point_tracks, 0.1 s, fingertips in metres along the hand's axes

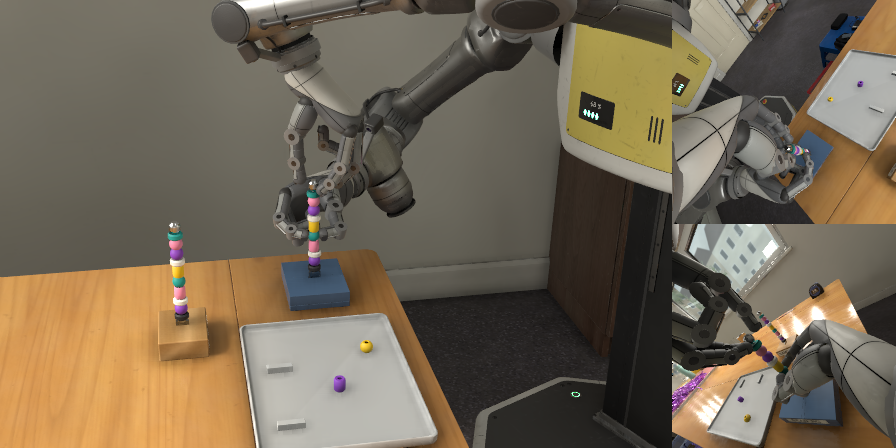R -30 19 1233, 12 65 -75, -99 6 -11, 4, tips 17 36 122, 19 64 124, 7 49 67, -11 46 60. L -29 -59 1202, -25 86 45, -94 -32 10, 17, tips 16 -34 134, 26 -67 136, 6 -67 135, -11 -43 71. Base. Camera 617, 0 -91 -42
0: (303.9, 181.7, 1.323)
1: (321.5, 236.6, 1.234)
2: (304.0, 237.7, 1.232)
3 thumb: (0.017, 0.036, 0.122)
4 index: (0.019, 0.064, 0.124)
5 middle: (0.007, 0.049, 0.067)
6 ring: (-0.011, 0.046, 0.060)
10: (335.4, 92.4, 1.148)
11: (299.3, 173.0, 1.204)
12: (325.8, 182.0, 1.200)
13 thumb: (0.016, -0.034, 0.134)
14 index: (0.026, -0.067, 0.136)
15 middle: (0.006, -0.067, 0.135)
16 ring: (-0.011, -0.043, 0.071)
base: (0.000, 0.000, 0.000)

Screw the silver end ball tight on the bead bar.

0: (304.0, 181.7, 1.323)
1: (320.3, 236.7, 1.234)
2: (305.4, 237.6, 1.232)
3 thumb: (0.014, 0.043, 0.120)
4 index: (0.020, 0.057, 0.121)
5 middle: (0.007, 0.048, 0.068)
10: (334.6, 89.7, 1.163)
11: (299.0, 176.3, 1.196)
12: (325.2, 180.1, 1.209)
14 index: (0.025, -0.067, 0.136)
